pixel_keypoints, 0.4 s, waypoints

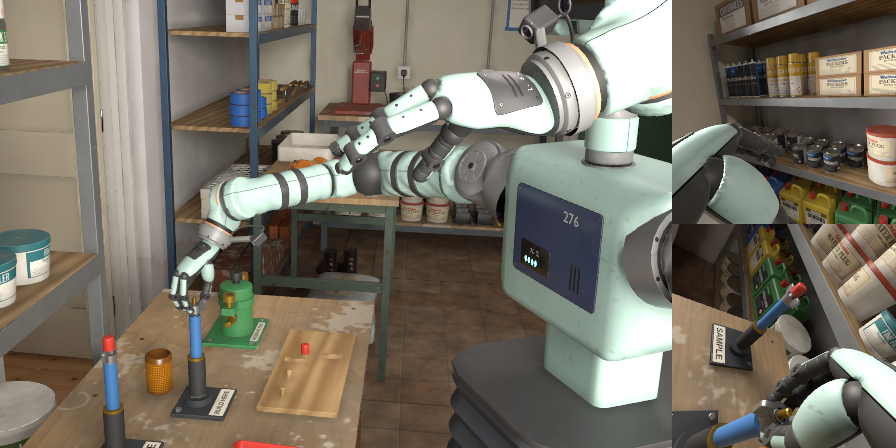R -252 146 1308, -2 96 29, -74 18 -64, 14, tips 12 26 104, 20 52 105, 5 54 105. L 38 -45 533, -68 54 49, 62 9 78, 81, tips 13 10 103, 18 -89 104, 3 -89 105. Base. Camera 719, 3 -96 -29

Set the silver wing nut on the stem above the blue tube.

R357526499364621489353619508t503510498i499496499m500494498 L680246497587422498507391499 B500500500
